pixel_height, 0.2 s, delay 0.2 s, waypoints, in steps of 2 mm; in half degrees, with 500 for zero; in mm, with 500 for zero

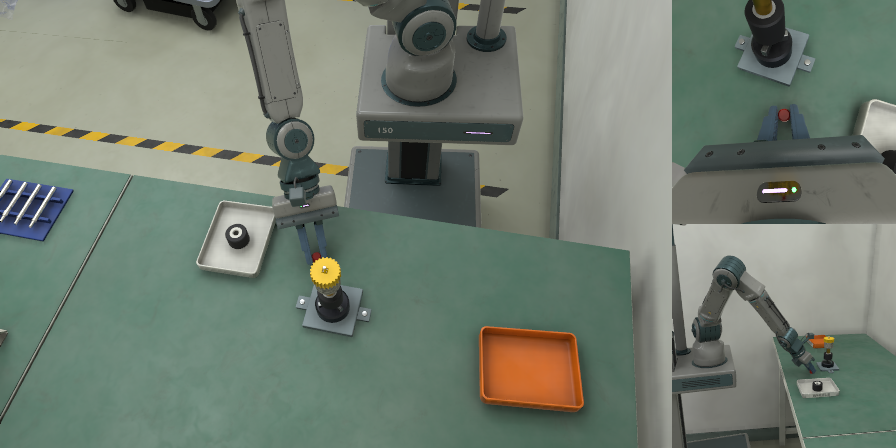R -112 883 501, 12 80 -58, -98 0 -20, 17. Camera 1702, -7 84 54, 100 8 0

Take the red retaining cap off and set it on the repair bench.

R315254410500500500517
